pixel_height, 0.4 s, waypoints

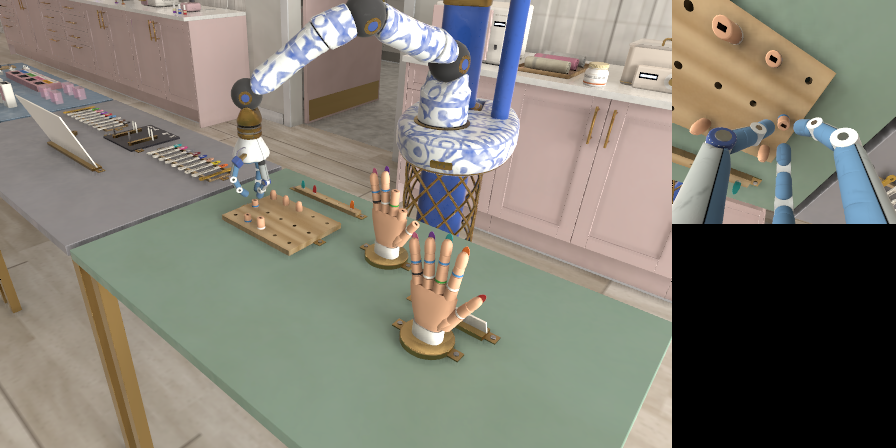R -204 561 1176, 0 100 1, -74 0 67, 26, tips 0 -21 147, 19 11 147, -18 10 147. Base. Camera 622, 1 49 87, 100 -2 0

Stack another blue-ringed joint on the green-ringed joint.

R254199033499501501501t500500500i500500500m500500500 B500500500
